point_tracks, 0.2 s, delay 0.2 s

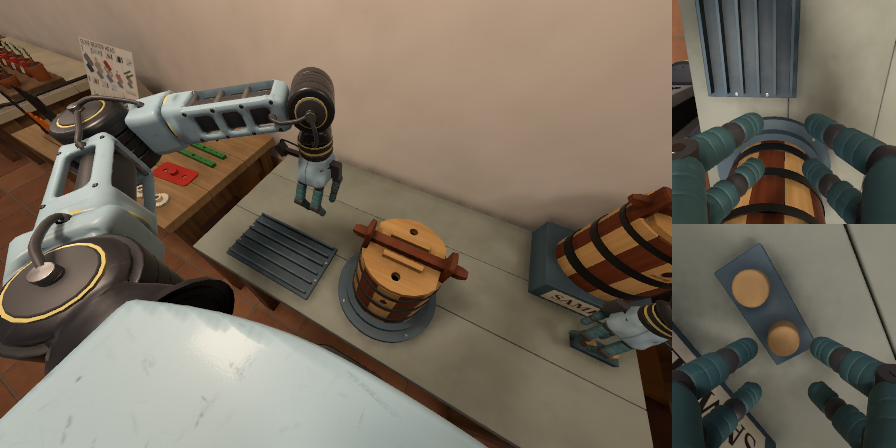R 603 262 532, 0 57 82, -85 43 -30, 35, tips 18 -25 131, 19 26 131, -19 26 131, -19 -25 131. L -35 -52 504, 0 57 82, 48 -72 50, 27, tips 18 22 131, 19 -22 131, -19 -22 131, -19 22 131. Base. Head 28 55. Camera 634, 0 -57 -82
0: (646.6, 322.8, 0.434)
1: (594.7, 326.7, 0.540)
2: (582.8, 339.9, 0.524)
3: (0.018, -0.025, 0.131)
4: (0.019, 0.026, 0.131)
5: (-0.019, 0.026, 0.131)
6: (-0.019, -0.025, 0.131)
10: (315.8, 156.8, 0.406)
11: (324.6, 193.1, 0.516)
12: (313.9, 207.2, 0.493)
13: (0.018, 0.022, 0.131)
14: (0.019, -0.022, 0.131)
15: (-0.019, -0.022, 0.131)
16: (-0.019, 0.022, 0.131)
base: (0.000, 0.000, 0.000)
head: (0.491, 0.960)

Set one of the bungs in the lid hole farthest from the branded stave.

0: (637.8, 324.7, 0.446)
1: (587.2, 329.7, 0.551)
2: (578.5, 339.3, 0.538)
3: (0.018, -0.019, 0.131)
4: (0.019, 0.017, 0.131)
5: (-0.019, 0.017, 0.131)
6: (-0.019, -0.016, 0.131)
10: (315.7, 156.7, 0.406)
11: (324.6, 193.2, 0.516)
12: (314.0, 207.1, 0.493)
13: (0.018, 0.021, 0.131)
14: (0.019, -0.021, 0.131)
16: (-0.019, 0.021, 0.131)
